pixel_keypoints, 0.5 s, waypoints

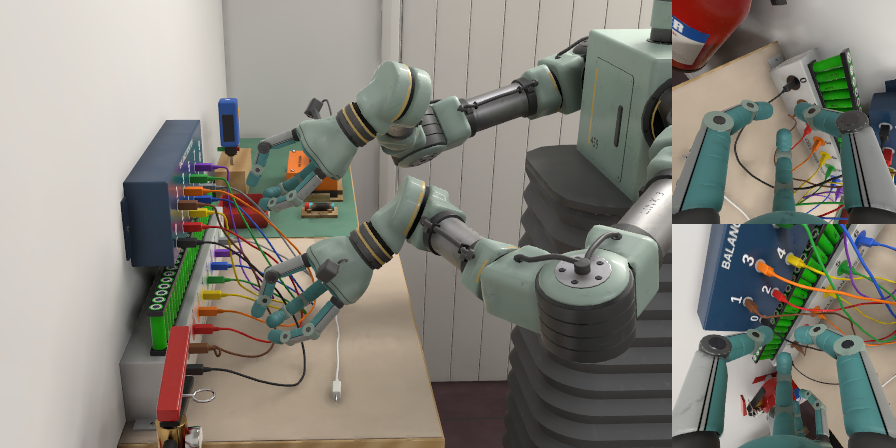R -102 -48 1155, -79 55 26, 61 76 25, 27, tips 0 -22 147, 18 11 147, -18 11 147. L -85 127 1055, -79 60 13, -60 -70 -38, 27, tips 0 21 147, 19 -11 147, -19 -11 146. Base. Camera 635, 0 -93 -37

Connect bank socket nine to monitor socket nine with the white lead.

R503384638455427676472463661t500500500i501500500m501500500 L519521540461623498482646515t500501500i500500500m501500500
